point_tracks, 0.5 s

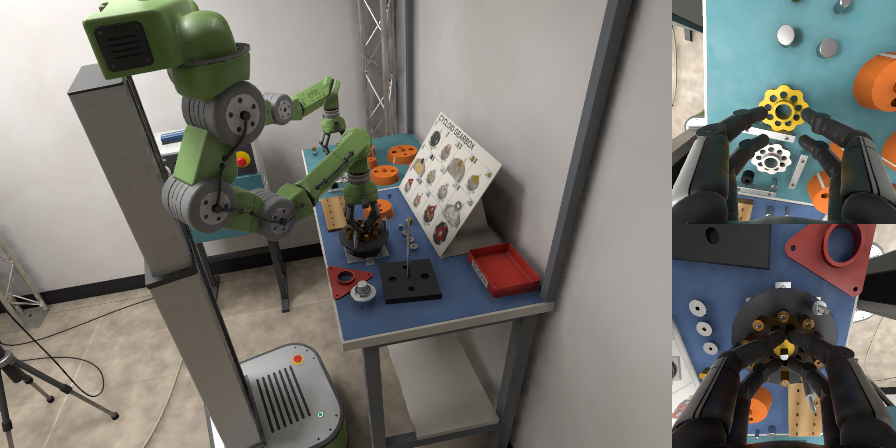R 78 6 1186, 11 82 56, -98 17 -7, 1, tips 20 -6 145, 18 12 147, -18 11 147, -18 -11 148. L 1 -292 1671, 10 82 56, 93 -29 25, 36, tips 18 26 147, 18 -26 147, -18 -25 147, -18 26 147. Base. Camera 759, -11 -82 -56
0: (359.1, 188.7, 1.119)
1: (365.8, 224.5, 1.186)
2: (358.6, 225.8, 1.185)
3: (0.020, -0.006, 0.145)
4: (0.018, 0.012, 0.147)
5: (-0.018, 0.011, 0.147)
6: (-0.018, -0.011, 0.148)
10: (332.0, 122.1, 1.604)
11: (341.6, 149.0, 1.678)
12: (328.8, 152.3, 1.665)
13: (0.018, 0.026, 0.147)
14: (0.018, -0.026, 0.147)
15: (-0.018, -0.025, 0.147)
16: (-0.018, 0.026, 0.147)
base: (0.000, 0.000, 0.000)

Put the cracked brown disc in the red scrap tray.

0: (358.1, 179.4, 1.102)
1: (364.8, 216.2, 1.170)
2: (357.9, 217.4, 1.169)
3: (0.019, 0.002, 0.141)
4: (0.018, -0.006, 0.139)
5: (-0.018, -0.006, 0.139)
6: (-0.018, 0.009, 0.139)
10: (331.9, 122.1, 1.604)
11: (341.5, 148.9, 1.678)
12: (328.7, 152.3, 1.664)
14: (0.018, -0.027, 0.147)
15: (-0.018, -0.026, 0.147)
16: (-0.018, 0.027, 0.148)
